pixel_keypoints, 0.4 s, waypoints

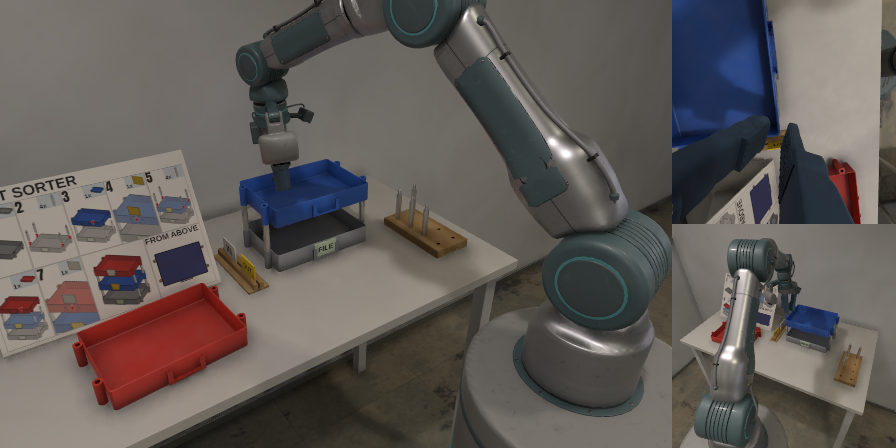R -111 -84 1084, 9 86 51, 19 49 -85, 17. Camera 1465, 0 -87 -49

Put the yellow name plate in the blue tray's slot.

R417389486423465486415477486
